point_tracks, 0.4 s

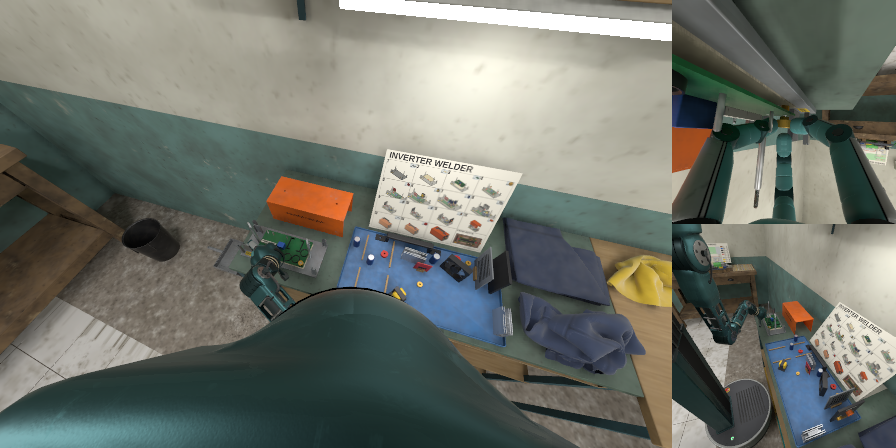R -283 88 795, -59 -19 79, -80 22 -55, 11, tips 0 -17 151, 14 8 151, -7 4 148. Base. Camera 764, 0 -54 -84
0: (267.2, 258.5, 0.701)
1: (259.7, 246.7, 0.804)
2: (250.9, 249.2, 0.787)
3: (0.000, -0.017, 0.151)
4: (0.014, 0.008, 0.151)
5: (-0.007, 0.004, 0.148)
base: (0.000, 0.000, 0.000)

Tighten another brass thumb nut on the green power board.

0: (266.4, 258.6, 0.700)
1: (260.9, 246.0, 0.806)
2: (249.1, 249.2, 0.784)
3: (0.000, -0.019, 0.152)
4: (0.017, 0.010, 0.153)
5: (-0.016, 0.009, 0.152)
